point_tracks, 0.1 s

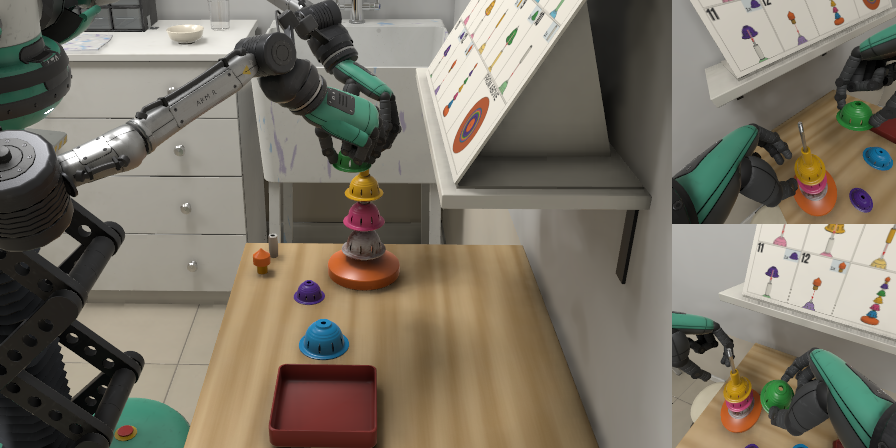R 24 -97 1083, 3 61 79, 100 1 -4, 23, tips 15 20 124, 15 72 125, 7 45 62, -10 43 56, -22 42 51. L 45 -127 1225, -10 99 10, -95 -12 29, 27, tips 15 -26 125, 24 -67 125, 6 -68 126, -10 -40 66, -22 -39 59. Base. Camera 653, -1 -89 -45
0: (350.7, 91.9, 0.988)
1: (336.5, 154.7, 1.084)
2: (367.1, 154.8, 1.083)
3: (0.015, 0.020, 0.124)
4: (0.015, 0.072, 0.125)
5: (0.007, 0.045, 0.062)
6: (-0.010, 0.043, 0.056)
7: (-0.022, 0.042, 0.051)
10: (370.8, 67.9, 1.212)
11: (349.3, 142.2, 1.231)
12: (377.2, 144.9, 1.218)
13: (0.015, -0.026, 0.125)
14: (0.024, -0.067, 0.125)
15: (0.006, -0.068, 0.126)
16: (-0.010, -0.040, 0.066)
17: (-0.022, -0.039, 0.059)
base: (0.000, 0.000, 0.000)

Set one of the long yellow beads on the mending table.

0: (353.9, 131.1, 1.006)
1: (345.1, 189.4, 1.102)
2: (364.8, 189.6, 1.101)
3: (0.016, 0.032, 0.122)
4: (0.016, 0.062, 0.123)
6: (-0.010, 0.042, 0.056)
7: (-0.021, 0.041, 0.052)
10: (371.3, 74.2, 1.191)
11: (349.7, 149.8, 1.210)
12: (378.1, 152.5, 1.196)
13: (0.015, -0.027, 0.125)
16: (-0.010, -0.041, 0.065)
17: (-0.021, -0.039, 0.059)
